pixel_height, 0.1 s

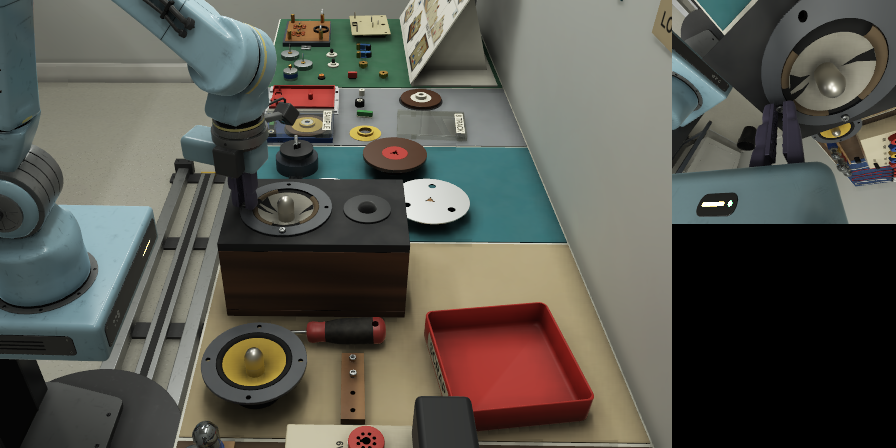R -120 498 726, 0 100 0, 93 0 -37, 8. Base. Camera 641, 0 60 80, 100 1 0

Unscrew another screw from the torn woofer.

R247197143499448500498 B500500500
